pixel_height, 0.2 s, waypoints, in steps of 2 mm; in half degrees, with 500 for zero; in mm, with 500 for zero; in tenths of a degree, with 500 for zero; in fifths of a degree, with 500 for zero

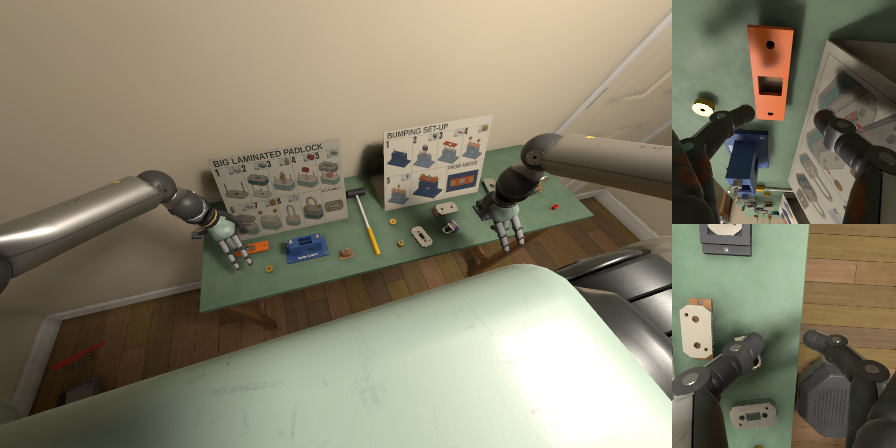R 496 616 388, 30 94 13, 37 1 -93, 32, tips 0 -26 145, 23 103 129, 0 24 146, -23 103 129. L -312 681 356, 30 95 8, -23 0 97, 50, tips 0 35 145, 23 -101 130, 0 -33 147, -23 -101 130. Base. Head -16 58. Camera 1601, 0 85 52, 100 0 0

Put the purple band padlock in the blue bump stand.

R485221488499499501501t500500500i500500500m500500500r500500500 L244238460500500500499t500499500i500498499m500500500r500498499 B500500500 E501500
